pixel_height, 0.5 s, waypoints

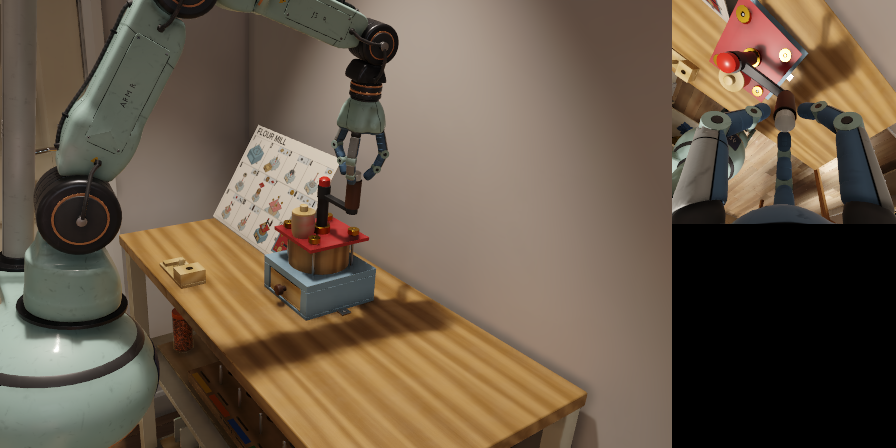R 54 329 1135, -6 99 8, 71 10 -70, 37, tips 0 -26 146, 23 13 147, -23 13 147. Base. Camera 641, 2 36 93, 100 -5 0

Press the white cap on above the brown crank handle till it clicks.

R348135387499500499499t500499500i500500500m500500499 B500500500
